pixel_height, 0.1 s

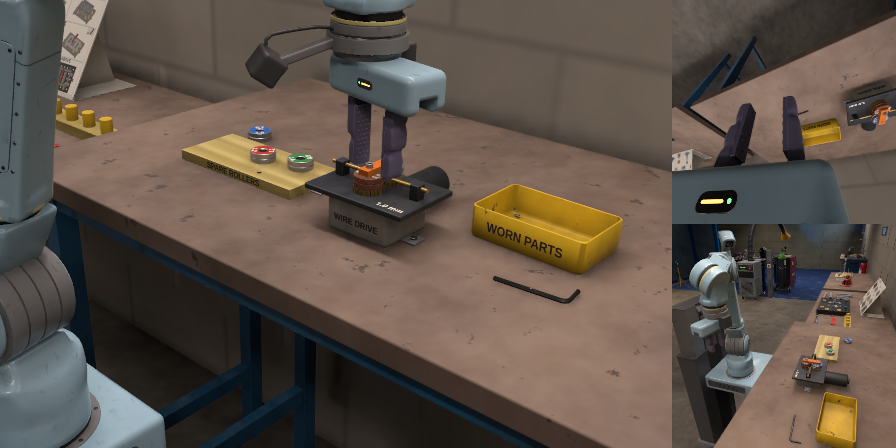R 30 253 690, 0 100 0, -60 0 80, 32. Camera 478, 1 43 90, 100 -2 0

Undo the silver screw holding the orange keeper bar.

R363144220500537500482
